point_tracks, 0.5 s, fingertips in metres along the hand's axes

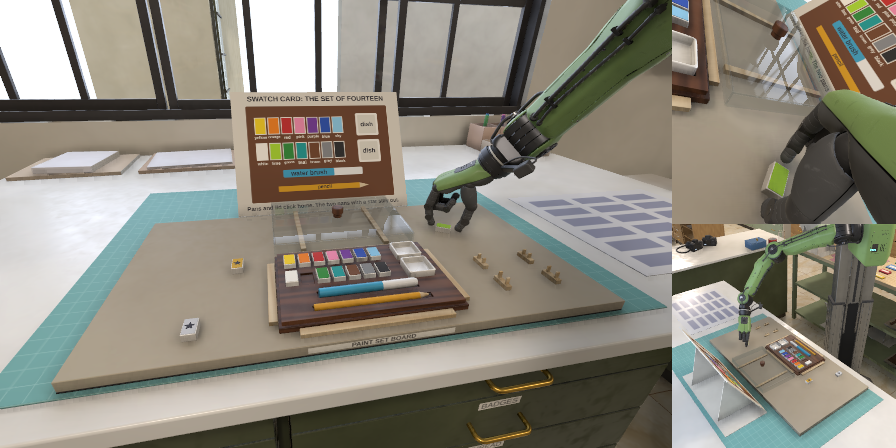R 227 -3 687, -2 86 51, -91 -23 35, 24, tips 15 20 124, 15 74 126, 6 43 74, -10 40 66. Camera 337, 1 -90 -44
0: (456.4, 166.9, 0.626)
1: (455.3, 224.2, 0.679)
2: (433.6, 219.2, 0.695)
3 thumb: (0.015, 0.020, 0.124)
4 index: (0.015, 0.074, 0.126)
5 middle: (0.006, 0.043, 0.074)
6 ring: (-0.010, 0.040, 0.066)

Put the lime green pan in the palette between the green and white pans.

0: (456.7, 168.3, 0.626)
1: (452.1, 224.5, 0.682)
2: (436.3, 220.8, 0.693)
3 thumb: (0.015, 0.027, 0.124)
4 index: (0.015, 0.068, 0.126)
5 middle: (0.006, 0.044, 0.074)
6 ring: (-0.010, 0.040, 0.065)
